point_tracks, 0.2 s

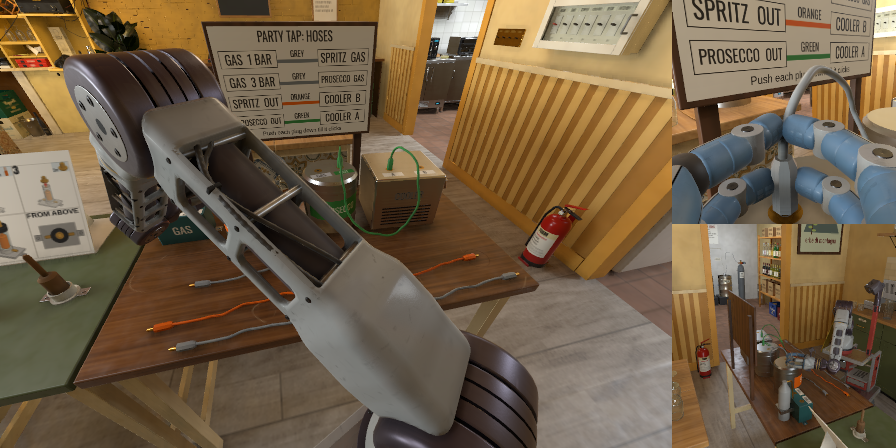R -295 -153 708, 47 -59 66, 88 30 -36, 0, tips 19 -7 148, 18 7 146, -18 13 146, -18 -13 146. Base. Head -35 38. Camera 548, 0 -79 -62
0: (191.6, 189.4, 0.629)
1: (225.3, 166.6, 0.712)
2: (230.6, 168.2, 0.704)
3: (0.019, -0.007, 0.148)
4: (0.018, 0.007, 0.146)
5: (-0.018, 0.013, 0.146)
6: (-0.018, -0.013, 0.146)
base: (0.000, 0.000, 0.000)
head: (-0.605, 0.666)

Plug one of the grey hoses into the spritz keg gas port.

0: (193.9, 195.0, 0.639)
1: (226.9, 172.2, 0.722)
2: (232.1, 173.8, 0.715)
3: (0.018, 0.029, 0.122)
4: (0.018, -0.038, 0.109)
5: (-0.018, -0.033, 0.112)
6: (-0.018, 0.032, 0.113)
